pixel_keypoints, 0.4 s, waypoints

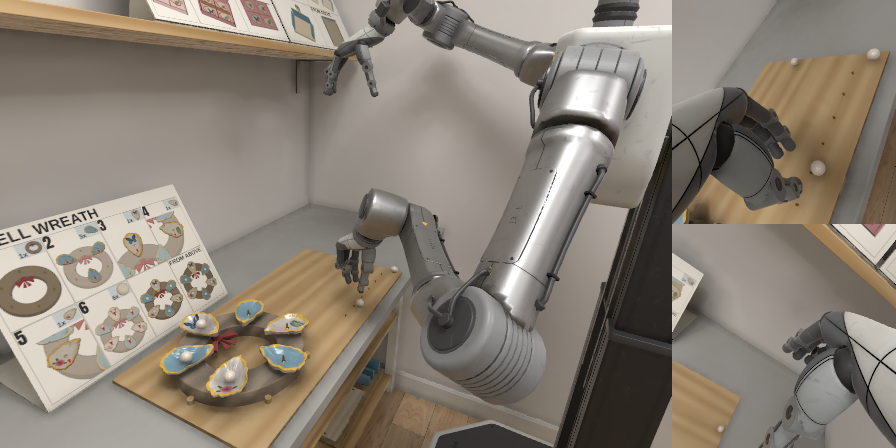R 35 -326 947, -3 94 35, -87 -19 45, 104, tips 9 -10 133, 25 112 135, 7 113 135, -11 113 131. L 48 133 893, -3 94 34, 42 32 -85, 30, tips 15 -28 134, 26 -73 135, 7 -74 135, -11 -44 71. Base. Camera 1336, 3 -94 -35

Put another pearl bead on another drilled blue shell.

R515219499 L526542535530620531518602536t500500501i500500500m499500500r500500500 B500500500
